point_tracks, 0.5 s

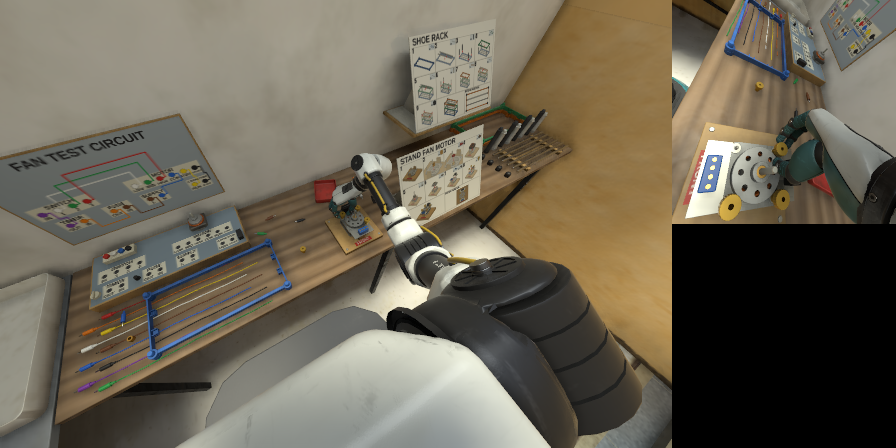R 28 -40 837, 2 58 82, -99 9 -4, 22, tips 14 29 124, 24 66 125, 6 66 125, -9 41 56, -22 41 51. Base. Head -29 55. Camera 1553, 0 -57 -82
0: (342.8, 190.0, 0.739)
1: (348.0, 211.9, 0.838)
2: (337.0, 212.9, 0.836)
3: (0.014, 0.029, 0.124)
4: (0.024, 0.066, 0.125)
5: (0.006, 0.066, 0.125)
6: (-0.009, 0.041, 0.056)
7: (-0.022, 0.041, 0.051)
base: (0.000, 0.000, 0.000)
head: (-0.507, 0.958)

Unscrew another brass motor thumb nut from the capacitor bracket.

0: (342.8, 190.3, 0.737)
1: (345.7, 216.2, 0.825)
2: (338.8, 209.3, 0.845)
3: (0.015, 0.029, 0.124)
5: (0.006, 0.065, 0.125)
6: (-0.009, 0.041, 0.057)
